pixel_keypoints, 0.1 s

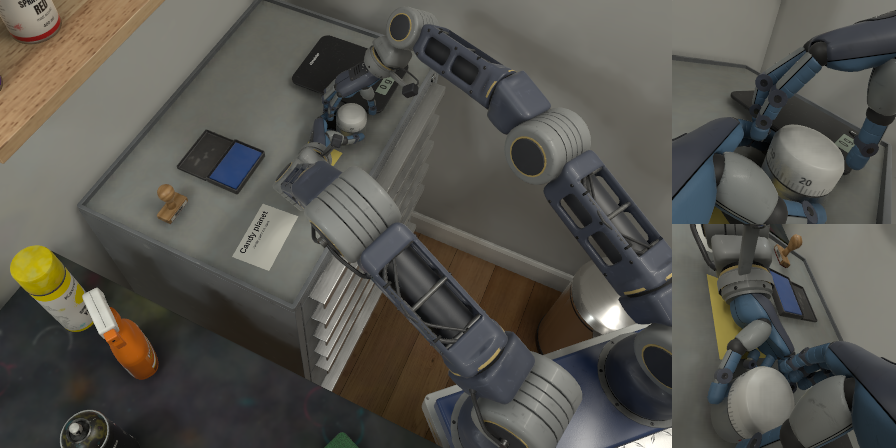R 31 -226 1211, -1 52 86, -99 10 -7, 72, tips 13 -3 104, 18 82 105, 3 82 105, -10 82 102. L 29 -202 1239, 80 -25 55, 53 72 -45, 55, tips 13 -6 104, 20 -74 106, 5 -74 105, -8 -36 47. Camera 974, 0 -52 -85

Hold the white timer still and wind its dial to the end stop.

R515270503537331502491338503t500500500i500500500m501500500r500500500 L465367500521367503505339497t502472495i499514499m500514498r500501500
